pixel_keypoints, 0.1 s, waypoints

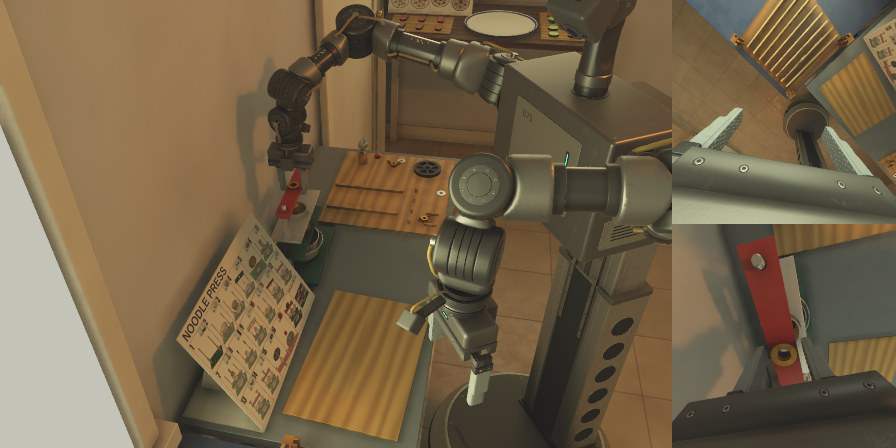R -112 -100 1645, 3 78 63, 98 9 -17, 48. L 168 195 875, 4 79 61, -31 -58 76, 110. Base. Camera 1168, -4 -79 -61

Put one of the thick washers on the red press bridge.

R457365494448424494473426493 L625615499 B500500500
